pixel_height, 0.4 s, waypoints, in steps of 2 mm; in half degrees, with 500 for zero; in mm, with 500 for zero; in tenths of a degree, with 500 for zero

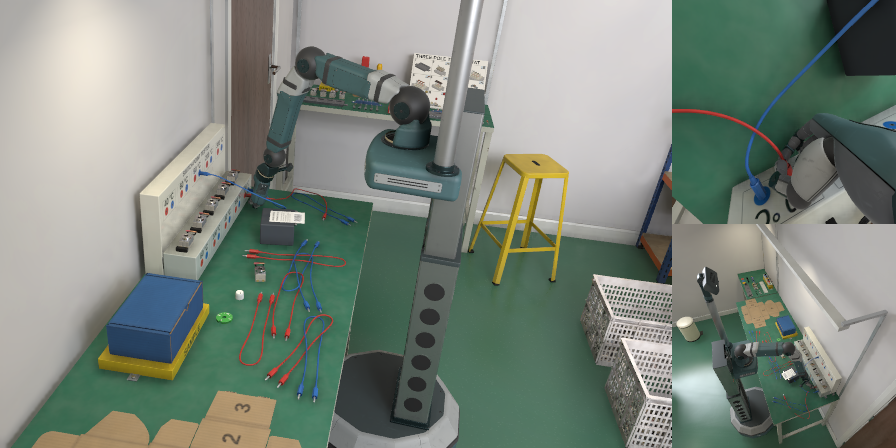R -223 993 2027, -41 53 74, -8 79 -61, 0, tips 19 37 106, 20 50 107, 7 45 63. Base. Camera 1824, 4 47 88, 100 -8 0

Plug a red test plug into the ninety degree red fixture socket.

R251196416500500500514t498489501i497518500m500499507 B500500500
